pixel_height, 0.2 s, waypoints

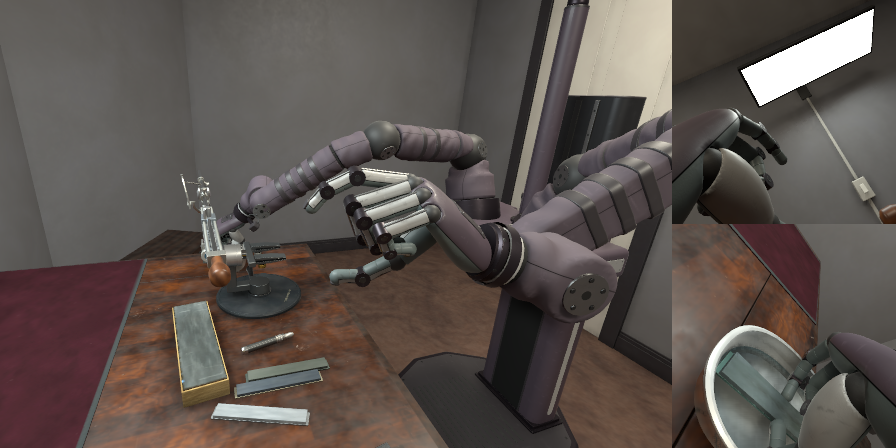R -312 482 1021, -4 97 26, -99 0 -16, 9, tips 16 24 122, 17 59 123, 7 37 66, -9 36 57, -23 35 52. L 1 139 341, -94 33 -2, 32 94 11, 45, tips 15 1 140, 15 -84 140, 7 -35 80, -9 -32 70, -22 -32 63. Camera 500, 1 33 94, 100 -4 0

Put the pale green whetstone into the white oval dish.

R227256019500500500503t499497500i499503500m500500500r500500501l500500500 L330240361500500500499t499500499i500499500m500500499r500499499l500500500
